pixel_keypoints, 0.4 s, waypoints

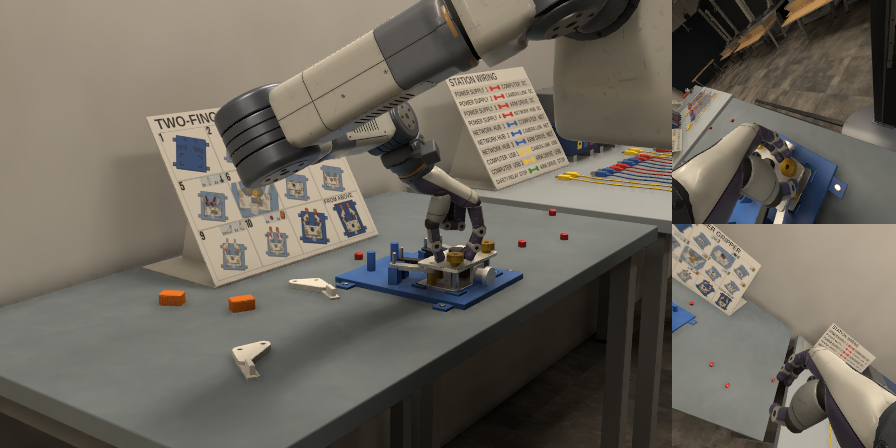R 515 -293 1591, 1 97 23, -72 -15 67, 33, tips 15 23 124, 24 71 125, 7 70 125, -10 40 66, -21 39 60. L 178 42 1335, 1 97 22, -93 9 -35, 30, tips 14 -24 124, 23 -69 126, 7 -69 126, -10 -40 66, -21 -39 59. Base. Camera 1233, -2 -97 -24

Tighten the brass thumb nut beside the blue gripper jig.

R787155500796257500769256500t500500500r500500500l501500499 L618423498613546487619532512t500500500i500500500m500500500r500500500l500500500 B500500500
